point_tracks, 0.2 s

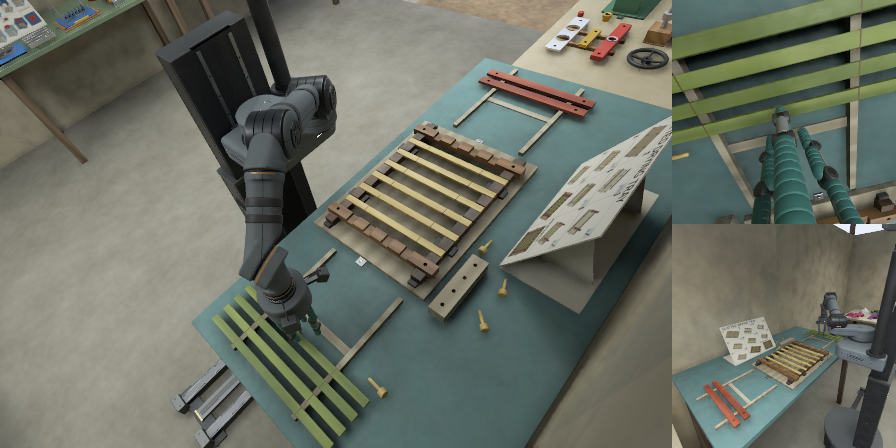R -72 245 912, 18 60 78, -95 -10 30, 42. Base. Camera 869, -18 -60 -78
0: (290.4, 305.3, 0.818)
1: (316.7, 329.7, 0.902)
2: (292.3, 325.0, 0.921)
base: (0.000, 0.000, 0.000)

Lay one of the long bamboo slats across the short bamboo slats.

0: (291.1, 305.3, 0.822)
1: (317.2, 329.9, 0.906)
2: (292.9, 325.2, 0.925)
